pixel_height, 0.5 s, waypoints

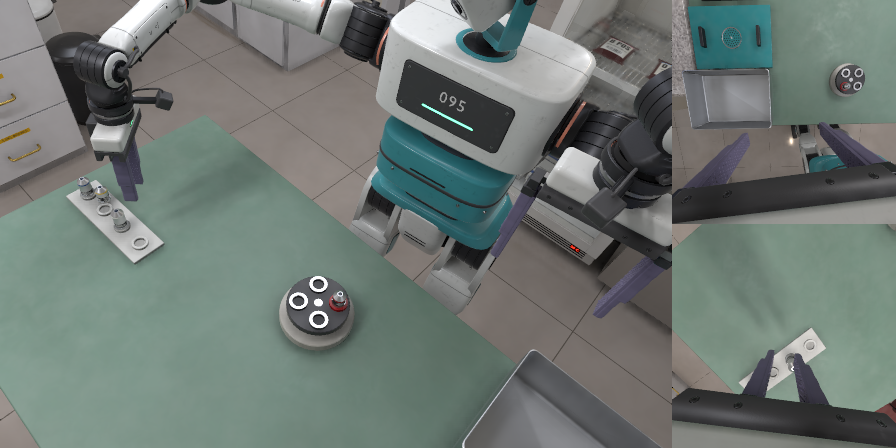R -322 725 643, -2 100 -6, 5 -6 -100, 36. L 320 491 333, 0 100 0, -81 0 59, 128. Base. Camera 824, 8 78 62, 100 -10 0

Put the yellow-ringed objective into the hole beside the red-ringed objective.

R095172085499487503500 L549274333500500500500 B500500500
